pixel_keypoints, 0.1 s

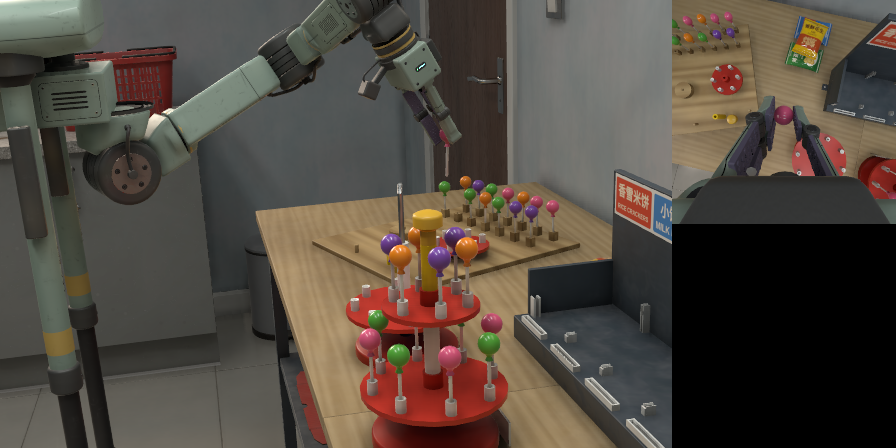R 167 -145 1354, 51 75 42, 38 24 -90, 22. Base. Camera 544, -6 -96 -28

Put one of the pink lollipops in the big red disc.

R566271460600367460612373462 B500500500
